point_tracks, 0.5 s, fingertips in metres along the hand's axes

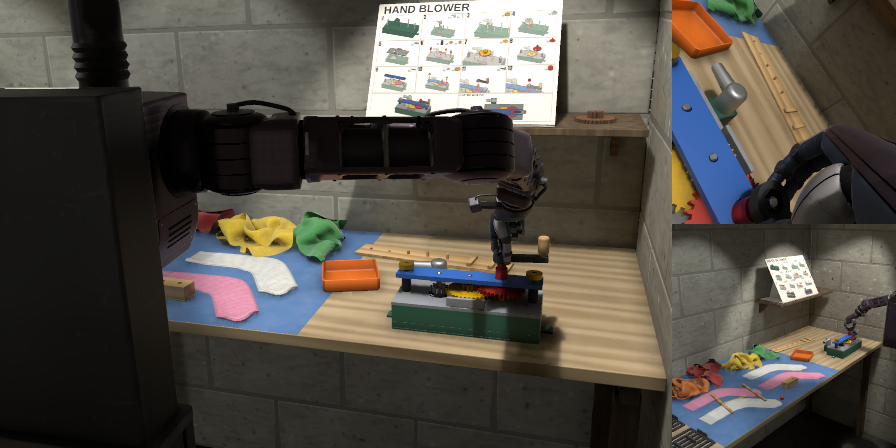R 308 56 1270, 12 95 30, -2 -30 95, 21, tips 11 17 104, 21 52 105, 5 50 104, -8 36 47, -18 35 43. Base. Camera 579, -4 -96 -29
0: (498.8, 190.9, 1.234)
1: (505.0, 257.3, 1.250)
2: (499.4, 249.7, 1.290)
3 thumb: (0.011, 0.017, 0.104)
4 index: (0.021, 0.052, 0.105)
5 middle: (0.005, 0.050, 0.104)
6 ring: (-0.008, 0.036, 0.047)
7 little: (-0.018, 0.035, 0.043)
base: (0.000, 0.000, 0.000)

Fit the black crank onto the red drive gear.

0: (499.9, 191.8, 1.234)
1: (505.0, 256.7, 1.258)
2: (501.1, 251.8, 1.283)
3 thumb: (0.016, 0.041, 0.097)
4 index: (0.018, 0.037, 0.099)
5 middle: (0.005, 0.044, 0.102)
6 ring: (-0.009, 0.036, 0.047)
